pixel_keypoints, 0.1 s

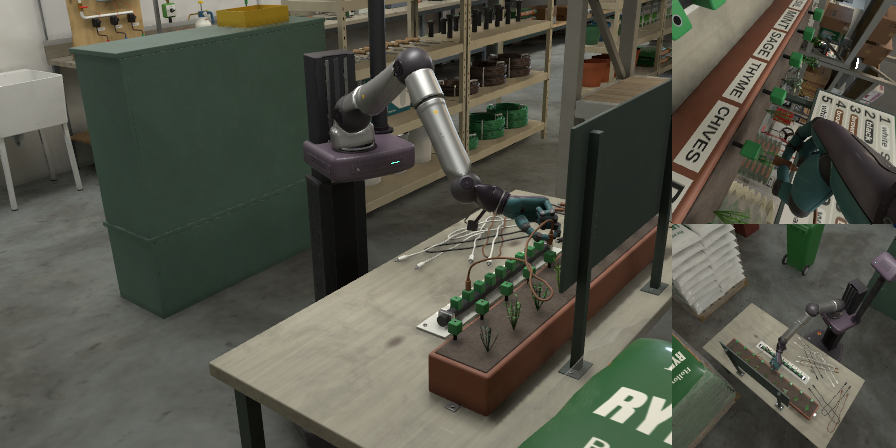R 505 36 1625, 45 66 -60, 88 -21 43, 0, tips 18 36 106, 18 57 108, 7 45 62, -10 43 56, -22 41 51. Base. Camera 845, -6 -92 -38

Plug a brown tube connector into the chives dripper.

R684476502713524501717522499t502516490i504483488m500500500r500500500l500500500
